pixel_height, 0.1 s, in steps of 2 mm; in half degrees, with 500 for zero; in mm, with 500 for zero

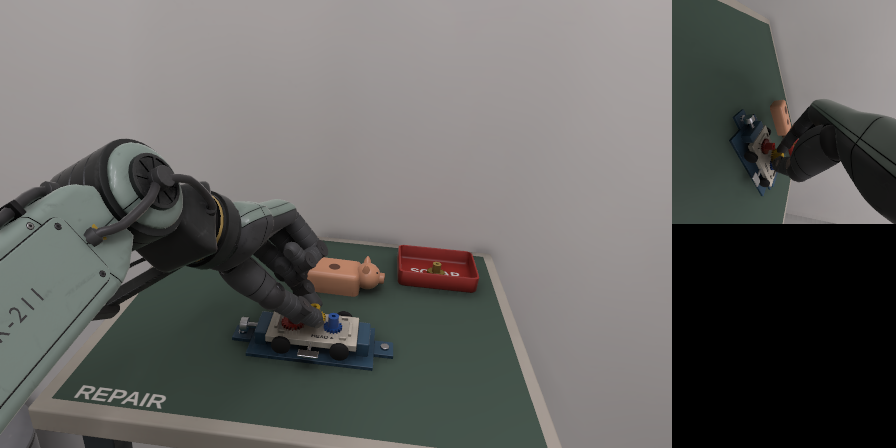R -9 319 457, 65 75 7, -1 -9 100, 0, tips 19 41 149, 22 68 151, 8 53 81, -14 50 71. Camera 1173, 3 43 90, 100 -6 0

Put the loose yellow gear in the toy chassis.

R309304426500500500499t501506499i501494499m500500500r500500500
